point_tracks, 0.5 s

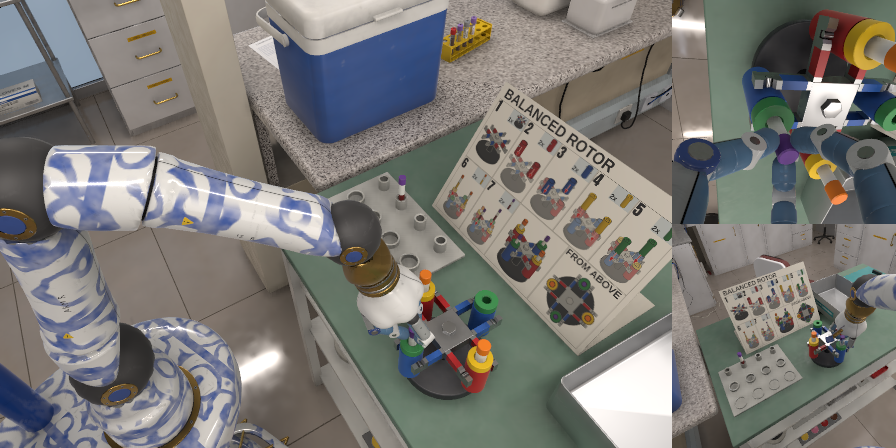R 112 156 769, 39 58 72, 91 -35 -21, 12, tips 0 -13 146, 12 7 146, -13 8 146. Camera 1741, -7 -65 -76
0: (384.8, 288.6, 0.683)
1: (400.5, 331.6, 0.773)
2: (420.9, 325.1, 0.766)
3: (0.000, -0.013, 0.146)
4: (0.012, 0.007, 0.146)
5: (-0.013, 0.008, 0.146)

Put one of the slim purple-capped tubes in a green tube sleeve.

0: (390.0, 260.2, 0.667)
1: (402.0, 307.4, 0.758)
2: (428.9, 298.1, 0.750)
3: (0.000, -0.020, 0.146)
4: (0.018, 0.011, 0.146)
5: (-0.019, 0.011, 0.146)
